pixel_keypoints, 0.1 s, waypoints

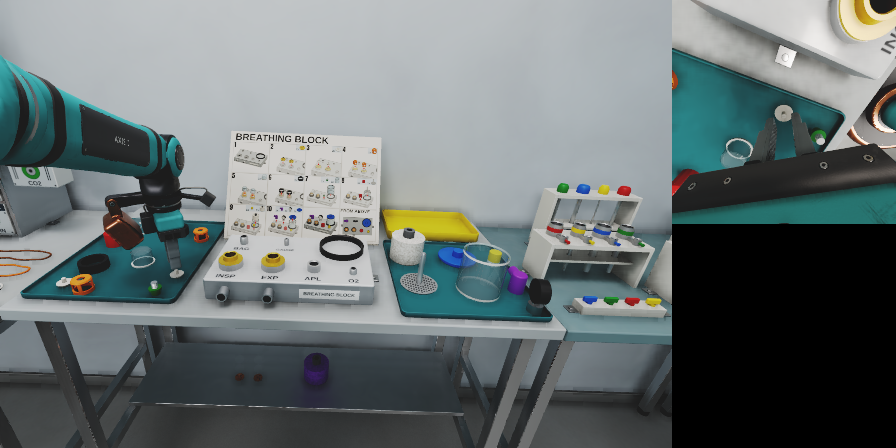R -349 77 734, -4 91 42, 55 37 -75, 22. Camera 436, 4 -91 -41

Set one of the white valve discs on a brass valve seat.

R331489514338557512342570513
